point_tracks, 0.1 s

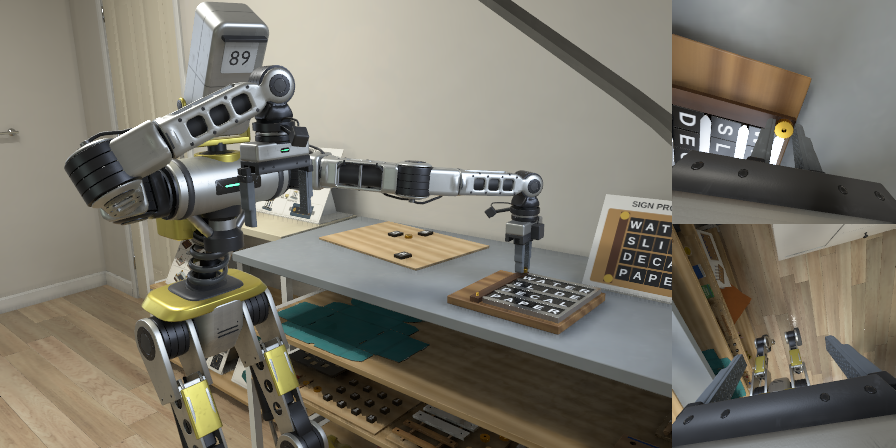R -95 -19 971, 4 97 24, -70 20 -69, 110. L 468 105 1446, 4 97 25, 66 -21 72, 25. Base. Camera 519, -4 -97 -24
0: (273.9, 140.0, 0.942)
1: (306.6, 204.8, 1.016)
2: (247.4, 219.0, 0.926)
10: (523.5, 218.5, 1.417)
11: (525.2, 262.6, 1.463)
12: (517.5, 267.2, 1.430)
base: (0.000, 0.000, 0.000)

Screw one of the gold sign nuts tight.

0: (273.9, 140.2, 0.942)
1: (306.6, 204.9, 1.016)
2: (247.4, 219.2, 0.926)
10: (523.3, 218.9, 1.417)
11: (526.9, 264.4, 1.452)
12: (515.8, 266.2, 1.442)
